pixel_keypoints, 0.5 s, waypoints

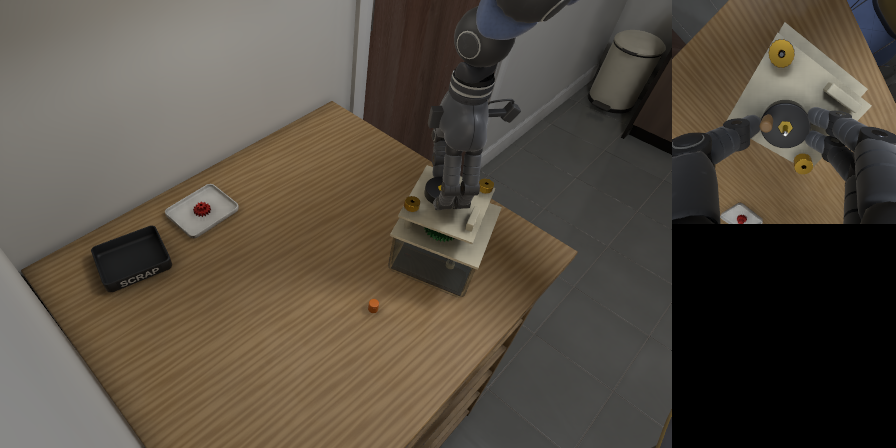R 184 -68 846, -4 67 74, 8 74 -66, 52, tips 0 -38 176, 15 36 178, -15 37 178. Base. Camera 754, 3 -67 -74

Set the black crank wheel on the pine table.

R623322463603396462612431472t500509498i500493499m500494499 B500500500
